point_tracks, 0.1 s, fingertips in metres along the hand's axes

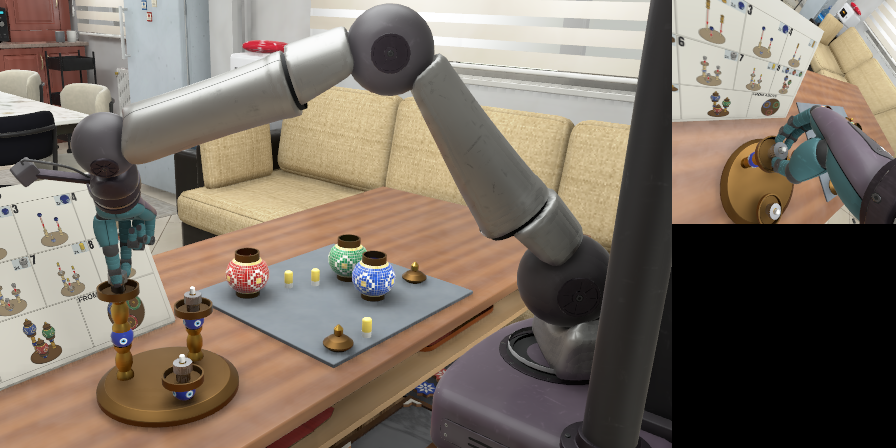R -312 69 971, -3 95 31, -17 -31 94, 18, tips 15 29 124, 24 62 125, 6 61 125, -10 42 56, -22 41 51. Base. Camera 566, 2 -95 -31
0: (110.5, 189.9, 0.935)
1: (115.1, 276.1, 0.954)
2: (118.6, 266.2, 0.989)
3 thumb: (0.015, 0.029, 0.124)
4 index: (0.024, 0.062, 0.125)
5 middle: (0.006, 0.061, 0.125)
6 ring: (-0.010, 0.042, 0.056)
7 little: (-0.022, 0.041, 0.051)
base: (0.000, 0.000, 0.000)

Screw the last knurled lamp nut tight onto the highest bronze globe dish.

0: (109.6, 190.5, 0.933)
1: (110.7, 274.2, 0.961)
2: (121.9, 268.7, 0.981)
3 thumb: (0.017, 0.046, 0.119)
4 index: (0.022, 0.056, 0.122)
5 middle: (0.006, 0.053, 0.121)
7 little: (-0.021, 0.041, 0.052)
